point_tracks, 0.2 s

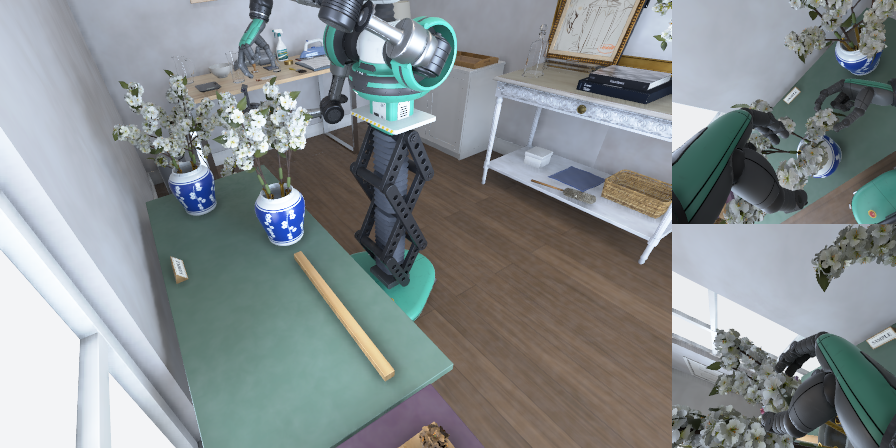R -320 -373 1240, 53 29 -80, -81 44 -38, 50, tips 15 7 124, 24 70 125, 7 74 125, -10 41 60, -22 41 54. L -243 -505 1130, 34 77 54, 84 -50 18, 68, tips 15 -5 124, 24 -88 125, 6 -88 125, -10 -40 66, -21 -39 59. Base. Camera 1591, -9 -80 -60
0: (235.1, 116.7, 1.336)
1: (254.0, 115.1, 1.253)
2: (236.2, 121.6, 1.227)
3: (0.015, 0.007, 0.124)
4: (0.024, 0.070, 0.125)
5: (0.007, 0.074, 0.125)
6: (-0.010, 0.041, 0.060)
7: (-0.022, 0.041, 0.054)
10: (242.3, 28.1, 1.066)
11: (272.2, 62.0, 1.138)
12: (248.2, 73.5, 1.122)
13: (0.015, -0.005, 0.124)
14: (0.024, -0.088, 0.125)
15: (0.006, -0.088, 0.125)
16: (-0.010, -0.040, 0.066)
17: (-0.021, -0.039, 0.059)
base: (0.000, 0.000, 0.000)

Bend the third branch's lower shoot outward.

0: (240.0, 124.7, 1.370)
1: (255.4, 120.9, 1.279)
2: (241.4, 124.6, 1.257)
3: (0.015, 0.014, 0.125)
4: (0.024, 0.067, 0.124)
5: (0.006, 0.071, 0.124)
7: (-0.021, 0.041, 0.054)
10: (242.2, 28.3, 1.066)
11: (272.1, 62.1, 1.138)
12: (248.1, 73.6, 1.122)
16: (-0.010, -0.040, 0.067)
17: (-0.020, -0.039, 0.060)
